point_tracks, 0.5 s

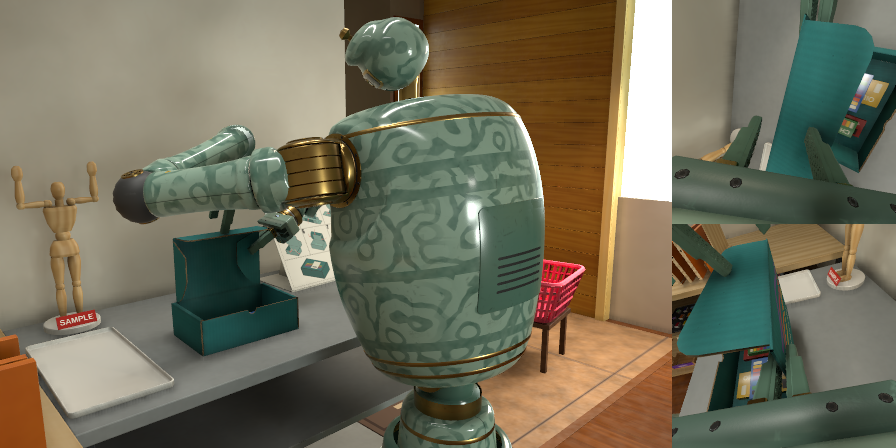R -215 62 1396, -67 60 -44, -63 -14 77, 7. L -276 -7 1306, -27 81 52, 56 58 -60, 52. Base. Camera 1209, -2 -98 -18
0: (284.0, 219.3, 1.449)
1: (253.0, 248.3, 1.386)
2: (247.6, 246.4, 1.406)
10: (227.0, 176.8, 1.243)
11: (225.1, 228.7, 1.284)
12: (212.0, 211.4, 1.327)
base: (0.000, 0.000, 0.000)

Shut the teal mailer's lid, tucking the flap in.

0: (285.0, 219.7, 1.449)
1: (257.7, 249.8, 1.370)
2: (244.6, 245.4, 1.422)
10: (227.2, 179.6, 1.243)
11: (225.7, 231.3, 1.285)
12: (212.3, 213.7, 1.328)
